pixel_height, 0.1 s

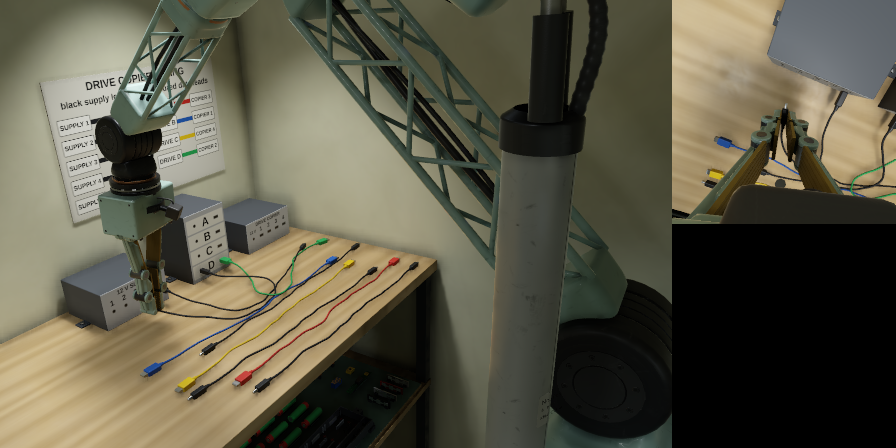R -400 544 1000, -6 100 2, 36 0 93, 10. Base. Camera 613, -2 37 93, 100 5 0

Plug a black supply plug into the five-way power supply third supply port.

R150296061500523501491 B500500500
